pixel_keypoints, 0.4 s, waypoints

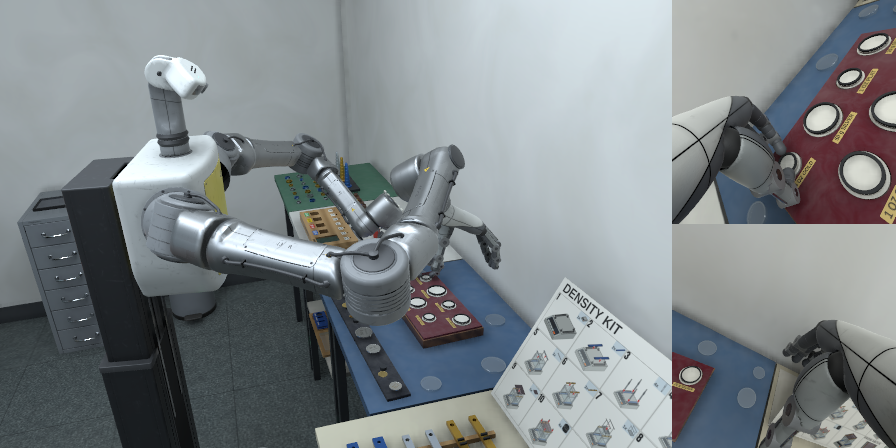R 273 81 1207, 6 91 40, 100 -8 4, 104, tips 9 -10 133, 25 112 135, 7 113 135, -11 113 131. L 260 151 1626, 11 91 39, -97 2 23, 9, tips 17 -33 123, 18 -69 124, 7 -48 68, -11 -46 61. Base. Camera 851, -6 -91 -40

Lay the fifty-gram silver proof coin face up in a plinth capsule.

R626478500596558500652551500 L579514479575571481588571478t499509499i499492499m500502508r500501506 B500500500
